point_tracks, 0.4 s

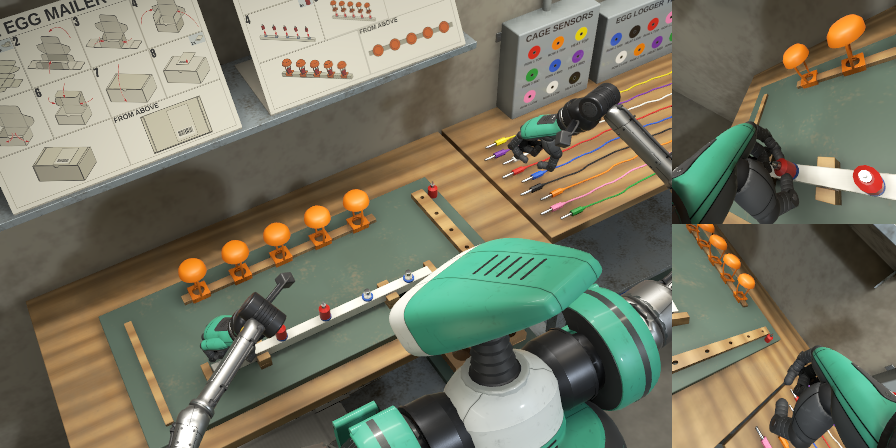R 404 -119 1644, 7 70 71, -79 -39 46, 10, tips 17 30 106, 18 65 108, 6 44 74, -10 40 66, -21 39 60. L -192 249 1521, 8 70 71, 88 29 -38, 8, tips 18 -30 106, 18 -62 108, 7 -44 63, -10 -41 57, -21 -41 52. Base. Camera 1306, -9 -70 -71
0: (538.2, 118.7, 1.559)
1: (538.4, 167.5, 1.637)
2: (525.4, 162.4, 1.651)
3: (0.017, 0.030, 0.106)
4: (0.018, 0.065, 0.108)
5: (0.006, 0.044, 0.074)
6: (-0.010, 0.040, 0.066)
7: (-0.021, 0.039, 0.060)
10: (222.5, 314.7, 1.436)
11: (239.8, 356.6, 1.516)
12: (227.6, 351.4, 1.526)
13: (0.018, -0.030, 0.106)
14: (0.018, -0.062, 0.108)
15: (0.007, -0.044, 0.063)
16: (-0.010, -0.041, 0.057)
17: (-0.021, -0.041, 0.052)
base: (0.000, 0.000, 0.000)

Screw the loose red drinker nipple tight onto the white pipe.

0: (537.9, 118.7, 1.559)
1: (538.2, 167.5, 1.638)
2: (525.1, 162.3, 1.652)
4: (0.018, 0.064, 0.108)
6: (-0.010, 0.040, 0.065)
10: (221.8, 315.5, 1.440)
11: (233.3, 359.1, 1.517)
12: (232.6, 350.7, 1.531)
13: (0.019, -0.041, 0.101)
14: (0.020, -0.049, 0.101)
15: (0.007, -0.045, 0.062)
16: (-0.010, -0.043, 0.056)
17: (-0.021, -0.042, 0.051)
